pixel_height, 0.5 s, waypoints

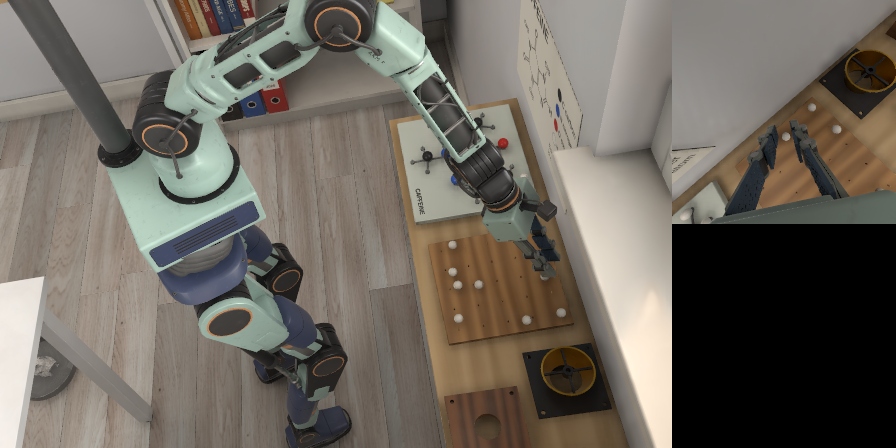R 200 1180 695, 43 88 -18, -38 -1 -93, 24. Base. Camera 1260, -13 81 57, 99 16 0

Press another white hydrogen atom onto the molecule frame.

R561298067502477502500 B500500500
